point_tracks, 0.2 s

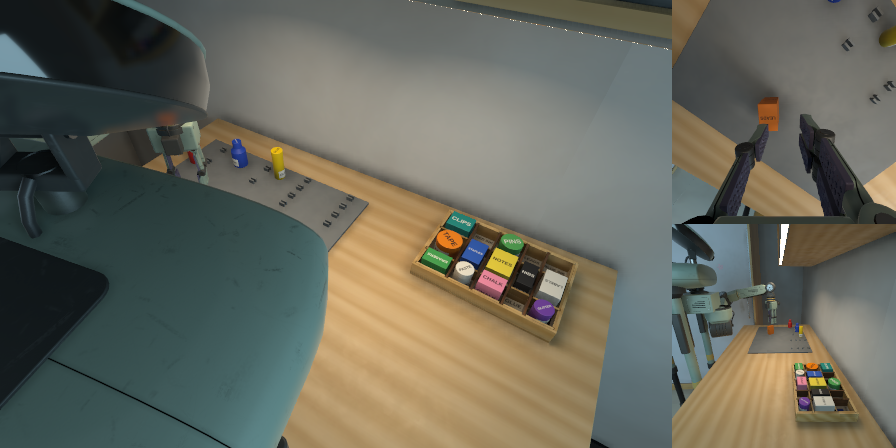R -314 -93 861, 1 70 71, 99 -11 10, 39. Base. Camera 677, 0 -70 -71
0: (173.9, 132.0, 0.775)
1: (176.1, 181.2, 0.858)
2: (204.2, 178.5, 0.864)
base: (0.000, 0.000, 0.000)

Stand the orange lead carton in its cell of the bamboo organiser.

0: (164.8, 134.2, 0.780)
1: (167.4, 183.0, 0.862)
2: (195.4, 180.1, 0.870)
